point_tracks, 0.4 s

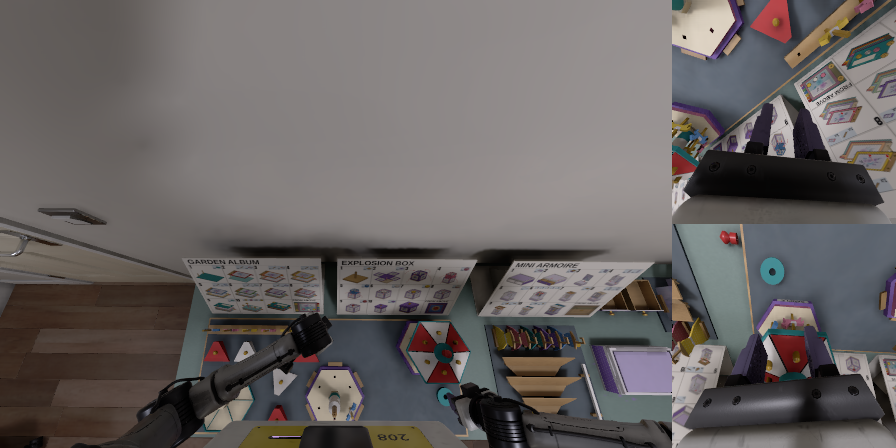R 336 465 656, 0 36 93, -97 23 -9, 48. L -56 313 719, 0 37 93, -62 -73 29, 28. Base. Head 0 69. Camera 995, 0 -36 -93
0: (487.5, 413.8, 0.544)
1: (473.1, 393.9, 0.659)
2: (449.7, 401.6, 0.653)
10: (312.3, 332.4, 0.607)
11: (310.9, 323.4, 0.726)
12: (320.8, 337.5, 0.712)
base: (0.000, 0.000, 0.000)
head: (0.001, 1.198)

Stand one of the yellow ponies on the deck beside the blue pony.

0: (487.4, 413.8, 0.544)
1: (473.0, 393.9, 0.659)
2: (449.6, 401.6, 0.653)
10: (274.6, 334.6, 0.645)
11: (280.6, 324.8, 0.764)
12: (286.5, 340.2, 0.749)
